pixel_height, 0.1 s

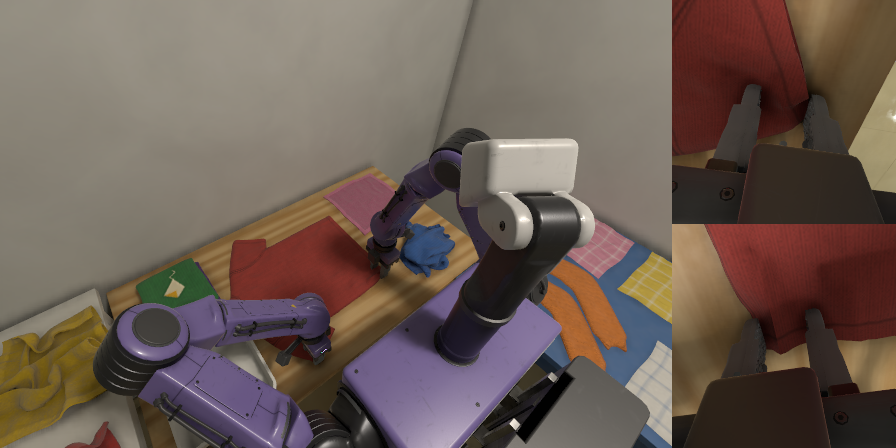R 147 850 595, 0 100 0, -60 0 80, 34. L -50 850 330, 0 100 0, 60 0 -80, 36. Base. Camera 865, 1 73 68, 100 -1 0

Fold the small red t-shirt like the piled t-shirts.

R377268013500500500492 L311350012499500500490 B500500500
